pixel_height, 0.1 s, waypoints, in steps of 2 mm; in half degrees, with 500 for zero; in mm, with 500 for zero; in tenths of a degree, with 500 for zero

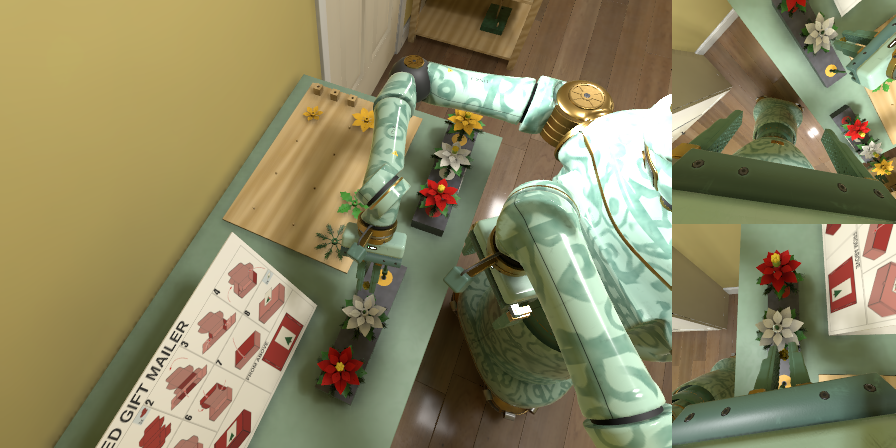R 29 791 270, -12 87 -48, -97 0 25, 14. L 203 624 210, 0 100 0, -24 0 97, 110. Base. Camera 1696, -3 89 45, 100 4 0

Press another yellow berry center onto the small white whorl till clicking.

R368290453499500500494 L484283536 B500499501
